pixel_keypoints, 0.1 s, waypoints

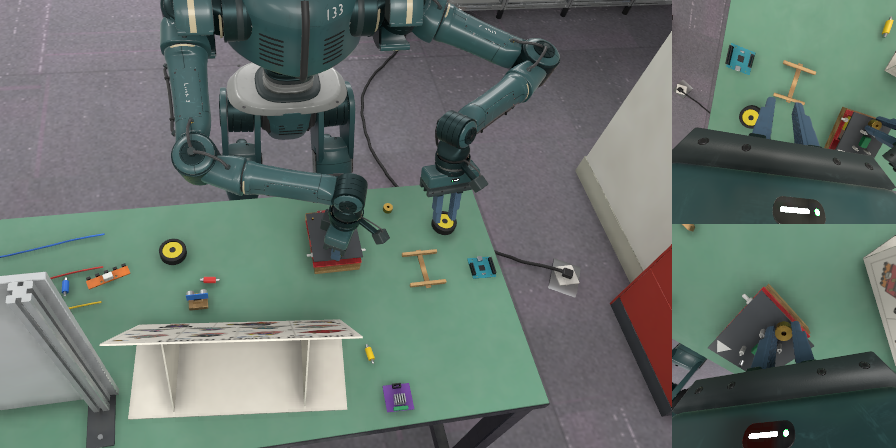R 6 56 1320, -10 55 83, -33 77 -55, 22. L 232 -19 1294, 0 78 63, -96 17 -21, 25. Base. Camera 1194, 9 -55 -83

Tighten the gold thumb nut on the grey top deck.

R508492500506535494497540506 L613415500 B500500500
